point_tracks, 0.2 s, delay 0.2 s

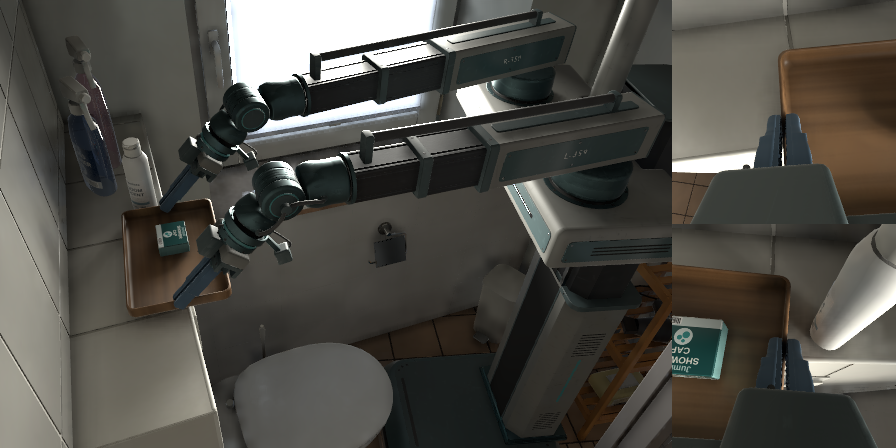R -311 -39 1044, -66 67 33, -31 -65 70, 3. L -238 114 879, -66 67 33, -31 -64 70, 3. Camera 1126, 4 -74 -67
0: (204.4, 155.6, 1.004)
1: (166.5, 205.9, 1.035)
2: (165.3, 198.0, 1.052)
10: (227.4, 245.6, 0.839)
11: (180.3, 291.4, 0.887)
12: (182.1, 302.5, 0.871)

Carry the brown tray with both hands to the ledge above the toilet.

0: (176.5, 162.1, 0.986)
1: (138.8, 212.2, 1.020)
2: (138.2, 205.2, 1.034)
10: (191.5, 255.6, 0.821)
11: (144.9, 302.4, 0.867)
12: (145.7, 312.2, 0.853)
